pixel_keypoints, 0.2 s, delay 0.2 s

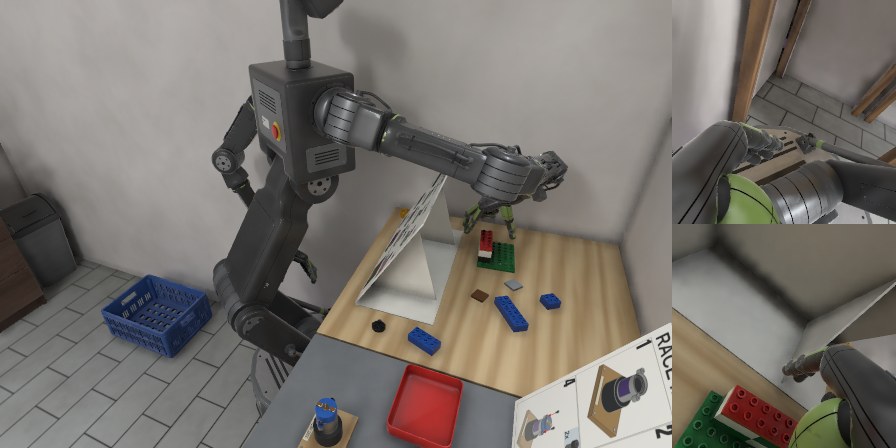R 418 21 1085, 4 85 52, -93 -16 32, 96, tips 15 -12 123, 23 104 125, 6 106 126, -10 40 66, -21 39 59. L -136 198 1420, 4 94 -33, -97 -5 -25, 96, tips 15 12 123, 21 -106 124, 4 -106 125, -12 -107 122, -28 -104 102. Base. Camera 1464, -4 -85 -53

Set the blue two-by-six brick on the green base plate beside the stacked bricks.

R664443459673512454640497468t500518501i500484500m501478500r500500500l501500501 L461533500t500500500i500500500m500500500r500500500l500500500 B500500500
